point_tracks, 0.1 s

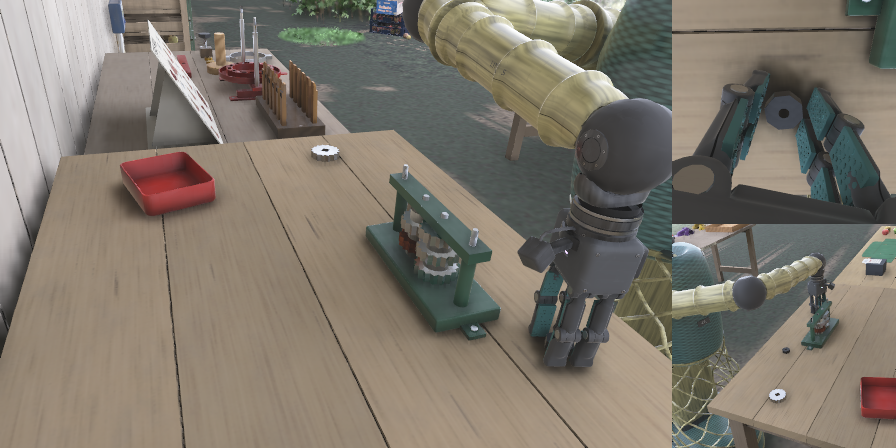R 258 129 588, -4 86 50, -2 -50 86, 37. Base. Camera 418, 4 -86 -50
0: (591.7, 247.4, 0.527)
1: (571.3, 353.7, 0.563)
2: (551.6, 319.2, 0.612)
base: (0.000, 0.000, 0.000)

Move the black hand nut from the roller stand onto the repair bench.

0: (591.0, 248.1, 0.528)
1: (572.0, 356.4, 0.561)
2: (550.0, 318.1, 0.615)
